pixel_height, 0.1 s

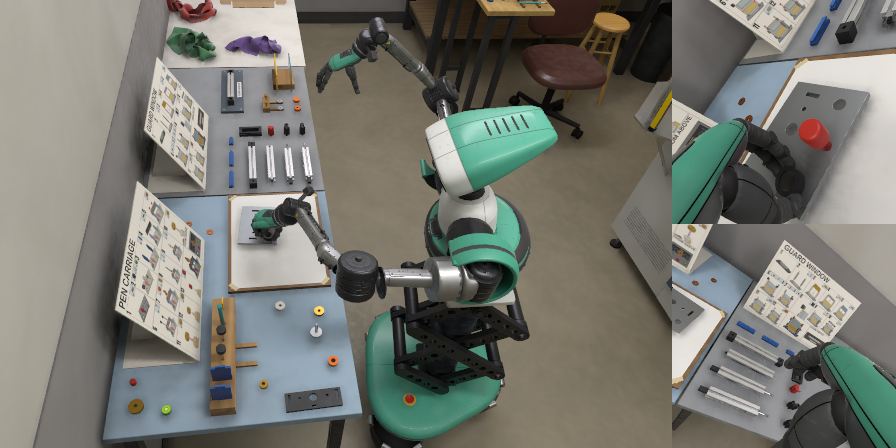R 69 957 1467, 0 100 -1, -100 0 1, 96, tips 15 -12 123, 21 106 124, 4 106 125, -13 107 122, -28 104 102. L -130 1259 1110, -2 100 2, 88 3 -48, 24, tips 15 -28 124, 23 -68 126, 6 -67 125, -10 -43 56, -22 -42 51. Base. Camera 1286, 5 73 68, 100 -6 0

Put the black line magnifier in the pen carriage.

R338089329 L268234027500500500486t501496499i500503499m500502499r500500500l501501501
